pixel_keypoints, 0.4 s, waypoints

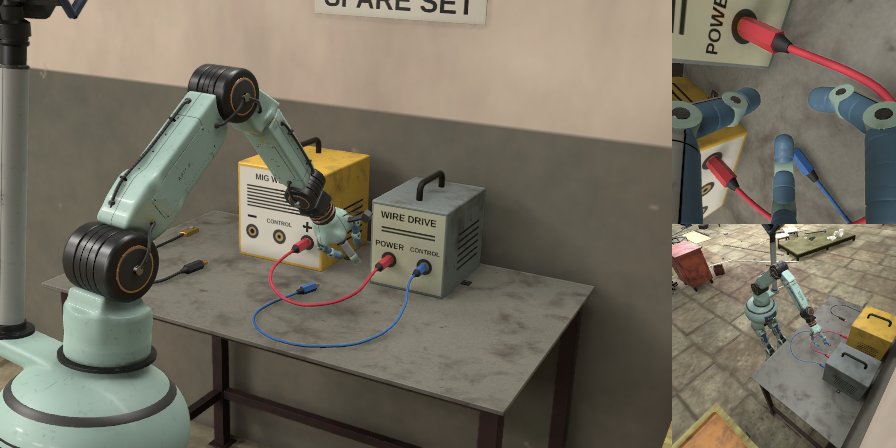R 33 65 2058, 40 57 72, -51 79 -34, 44, tips 0 -30 146, 26 15 146, -26 15 146. Camera 840, 2 -95 -32

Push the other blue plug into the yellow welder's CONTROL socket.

R440533528473554525457589526t500500500i500500500m500500500
